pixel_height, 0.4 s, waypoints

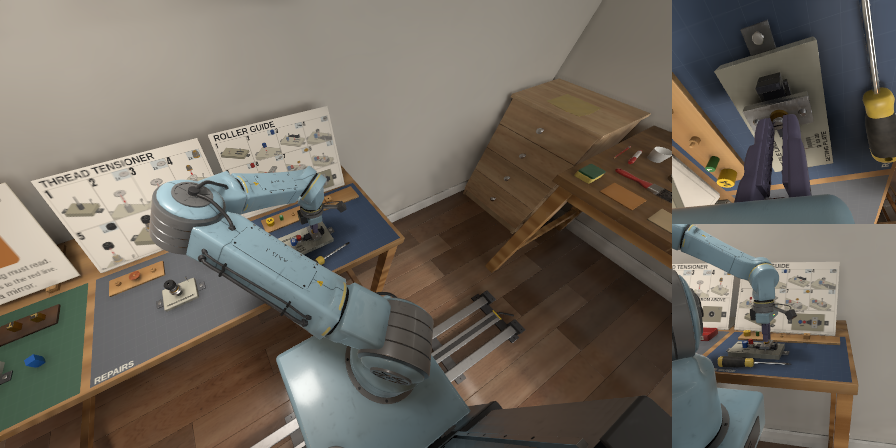R -71 655 504, 1 100 1, 42 0 -91, 9. Camera 712, 0 78 62, 100 0 0

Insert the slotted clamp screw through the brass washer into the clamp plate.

R312228055500590501491
